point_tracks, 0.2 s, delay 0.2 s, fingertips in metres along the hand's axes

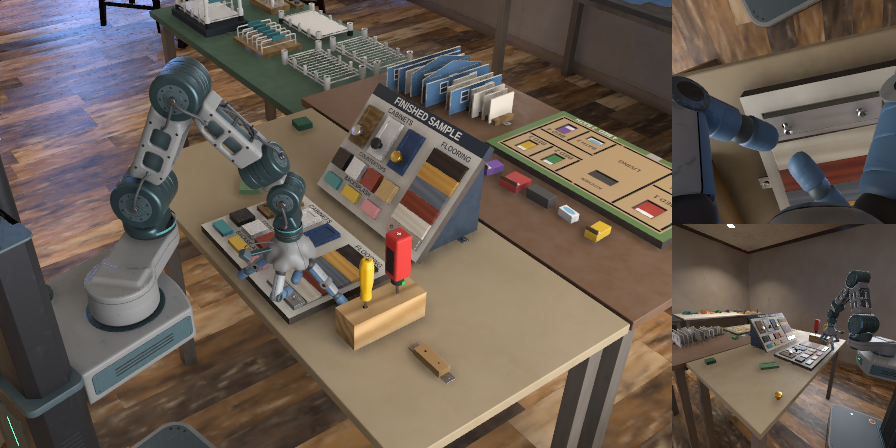R -97 152 1665, 1 81 58, 39 -54 75, 19, tips 0 -19 127, 124 0 139, 0 19 128, -121 0 141. Base. Camera 1137, -1 -82 -58
0: (288.7, 248.6, 1.596)
1: (287.4, 297.3, 1.651)
2: (295.0, 286.5, 1.680)
3 thumb: (0.000, -0.019, 0.127)
4 index: (0.124, 0.000, 0.139)
5 middle: (0.000, 0.019, 0.128)
6 ring: (-0.121, 0.000, 0.141)
base: (0.000, 0.000, 0.000)

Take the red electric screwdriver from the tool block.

0: (288.7, 245.2, 1.590)
1: (287.4, 294.2, 1.645)
2: (295.1, 283.5, 1.674)
3 thumb: (0.000, -0.020, 0.127)
4 index: (0.124, 0.000, 0.138)
6 ring: (-0.128, 0.000, 0.135)
